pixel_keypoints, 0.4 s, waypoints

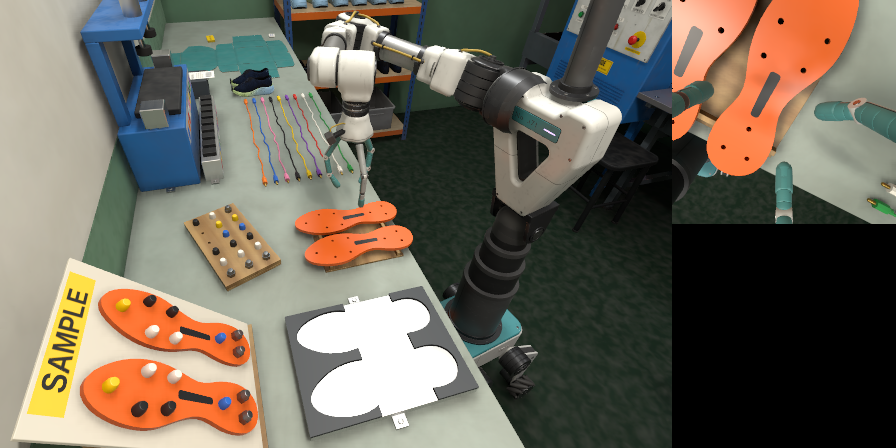R 40 -98 970, -2 74 67, -28 -65 71, 83, tips 0 -72 200, 31 18 200, -31 18 199. Base. Camera 1529, 2 -74 -67

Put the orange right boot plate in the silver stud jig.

R518421559522496554510458555t500500500i500500500m500500500 B500500500
